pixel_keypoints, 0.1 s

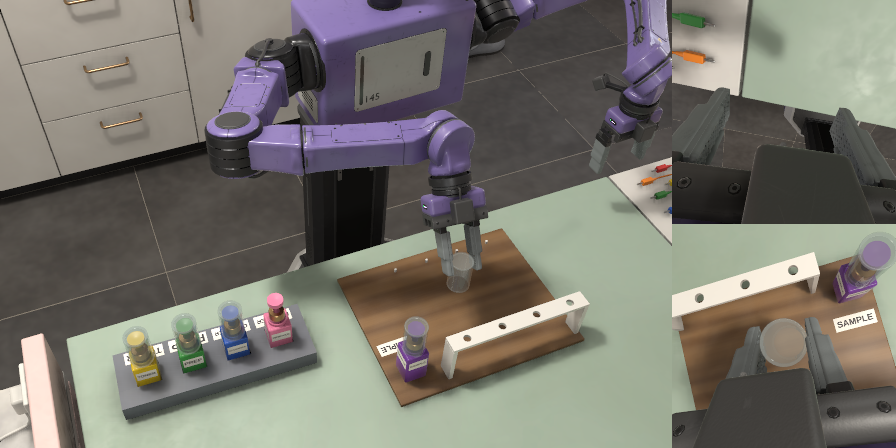R 207 67 1229, 16 97 20, -96 20 -19, 38. L 561 -132 1482, 0 68 73, -91 30 -28, 94. Base. Camera 1971, 0 -68 -73

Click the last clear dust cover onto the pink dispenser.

R575441476589548474577551480 L796329500755412500801389500 B500500500
